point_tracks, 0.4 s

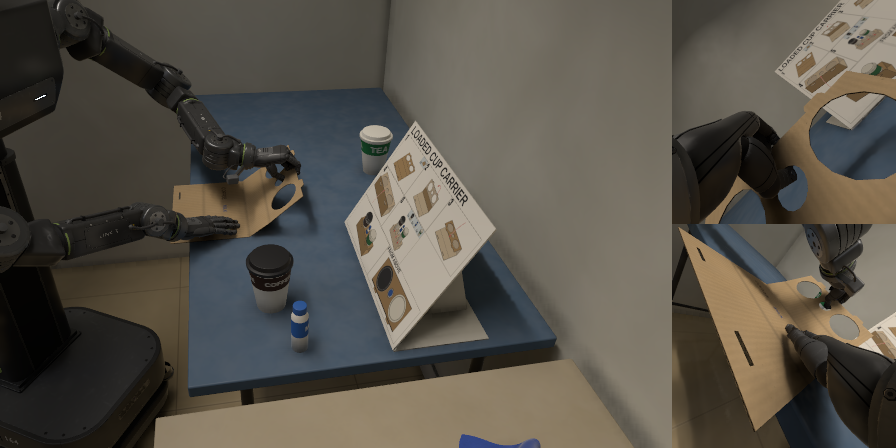R -308 53 1333, 13 70 70, 69 -57 44, 25, tips 47 87 63, 22 121 81, 4 128 86, -15 122 82, -33 101 74. L -97 -117 1398, 62 57 54, -78 53 33, 0, tips 15 -30 89, 17 -38 90, 6 -38 53, -8 -36 47, -18 -35 43. Base. Camera 1550, 4 -82 -57
0: (189.0, 209.0, 1.249)
1: (197.4, 251.1, 1.323)
2: (212.4, 239.9, 1.342)
3: (0.047, 0.087, 0.063)
4: (0.022, 0.121, 0.081)
5: (0.004, 0.128, 0.086)
6: (-0.015, 0.122, 0.082)
7: (-0.033, 0.101, 0.074)
10: (262.6, 144.8, 1.332)
11: (292.8, 178.1, 1.401)
12: (298.9, 173.6, 1.394)
13: (0.015, -0.030, 0.089)
14: (0.017, -0.038, 0.090)
15: (0.006, -0.038, 0.053)
16: (-0.008, -0.036, 0.047)
17: (-0.018, -0.035, 0.043)
base: (0.000, 0.000, 0.000)

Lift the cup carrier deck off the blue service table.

0: (190.8, 210.0, 1.252)
1: (200.0, 250.7, 1.327)
2: (210.2, 243.6, 1.341)
5: (0.003, 0.118, 0.096)
6: (-0.015, 0.121, 0.082)
7: (-0.033, 0.102, 0.072)
10: (272.1, 145.7, 1.339)
11: (294.4, 183.1, 1.411)
12: (301.2, 179.5, 1.407)
13: (0.015, -0.028, 0.090)
14: (0.017, -0.039, 0.090)
16: (-0.009, -0.036, 0.047)
17: (-0.018, -0.034, 0.043)
base: (0.000, 0.000, -0.001)
